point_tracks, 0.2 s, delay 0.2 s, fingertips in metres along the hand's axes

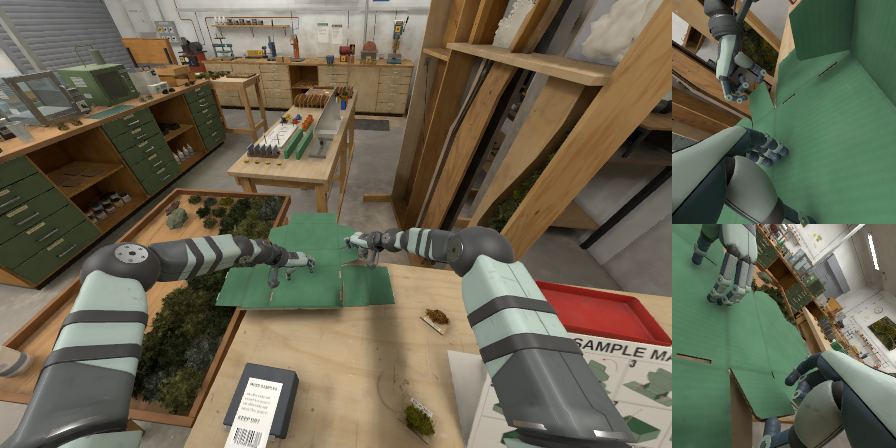R 66 103 811, -13 62 78, -71 -61 36, 25, tips 10 13 91, 13 64 91, 5 37 62, -8 34 56. L -120 173 770, 1 71 71, -87 36 -34, 68, tips 5 2 103, 17 -76 106, 3 -80 105, -10 -82 102. Base. Head 0 43. Camera 664, 0 -73 -68
0: (360.6, 232.0, 0.718)
1: (357.8, 255.5, 0.803)
2: (348.7, 247.5, 0.819)
3 thumb: (0.010, 0.013, 0.091)
4 index: (0.013, 0.064, 0.091)
5 middle: (0.005, 0.037, 0.062)
6 ring: (-0.008, 0.034, 0.056)
10: (295.5, 251.8, 0.685)
11: (288.2, 278.9, 0.755)
12: (311.7, 267.8, 0.785)
13 thumb: (0.005, 0.002, 0.103)
14 index: (0.017, -0.076, 0.106)
15 middle: (0.003, -0.080, 0.105)
16 ring: (-0.010, -0.082, 0.102)
base: (0.000, 0.000, 0.000)
head: (0.001, 0.749)

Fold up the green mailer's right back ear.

0: (366.8, 235.5, 0.731)
1: (362.6, 257.9, 0.817)
2: (354.7, 250.9, 0.831)
3 thumb: (0.019, 0.018, 0.089)
10: (295.1, 257.5, 0.699)
11: (287.3, 284.5, 0.765)
12: (310.8, 273.6, 0.797)
13 thumb: (0.013, 0.001, 0.104)
14 index: (0.018, -0.080, 0.106)
15 middle: (0.004, -0.080, 0.105)
base: (0.000, 0.000, 0.001)
